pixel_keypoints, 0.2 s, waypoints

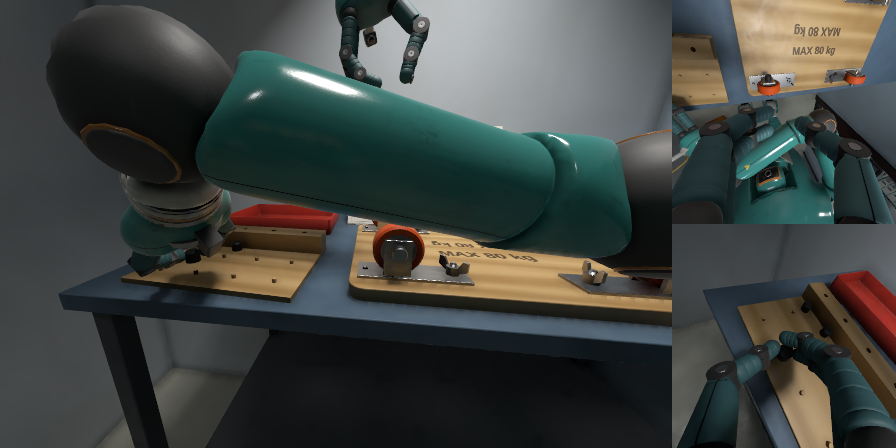R -195 33 294, -48 39 79, 58 -53 62, 5, tips 0 -13 145, 12 3 145, -12 16 147. L 70 -191 292, 24 97 -3, 94 -24 -24, 22, tips 0 21 145, 12 -19 146, -12 -19 147. Base. Camera 157, 0 -97 -25

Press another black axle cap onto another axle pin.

R336397442337491466353480456t500503499i500501500m500493498 L530153500570270498534291502t500500500i500501500m500500500 B500500500
